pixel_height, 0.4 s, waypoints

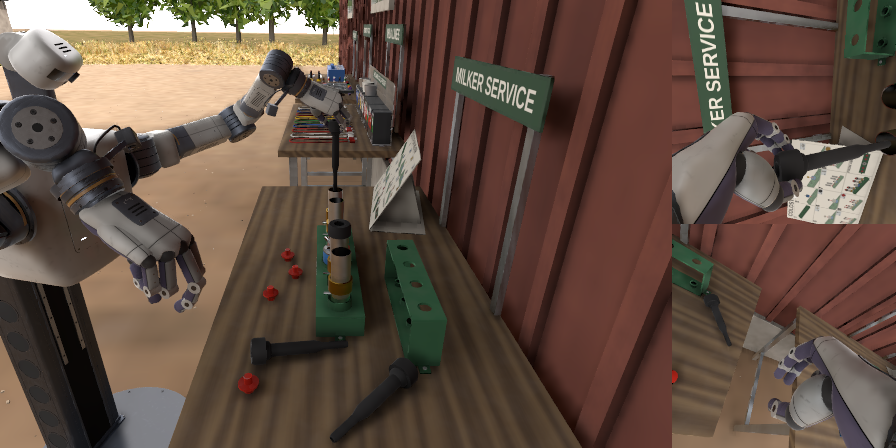R -203 306 431, -1 100 -1, 98 1 -22, 24, tips 15 27 124, 24 66 125, 6 67 125, -10 40 66, -21 39 59. L 4 251 1171, 33 71 62, -88 -1 47, 31, tips 16 -21 124, 24 -67 125, 7 -67 125, -10 -43 56, -22 -42 51. Base. Camera 641, 1 43 90, 100 -1 0

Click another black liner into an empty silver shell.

R168295335t500500500i500501501m500500500r500500500l500500500 L335147325500500500485t503467489i497518494m499513495r500500500l500500500 B500500500
